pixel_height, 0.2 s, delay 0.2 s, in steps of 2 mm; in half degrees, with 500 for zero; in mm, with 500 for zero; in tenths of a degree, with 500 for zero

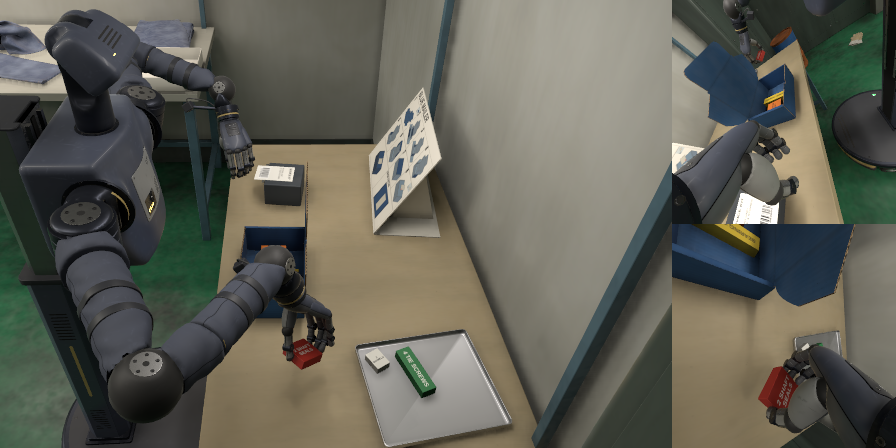R -30 881 691, -1 88 -47, 61 38 70, 50, tips 16 14 124, 20 79 125, 4 79 126, -13 77 121, -27 89 109. L -255 864 1298, 0 100 0, -41 0 91, 34, tips 15 -23 124, 21 -72 125, 4 -71 125, -12 -72 122, -28 -74 109. Base. Camera 1780, 3 63 78, 100 -4 0

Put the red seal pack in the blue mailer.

R260313459491545510485t501532492i500481497m500489498r501496500l500500500 L232169458500500500501t500500500i500501500m500500500r500500500l500501500 B500500500
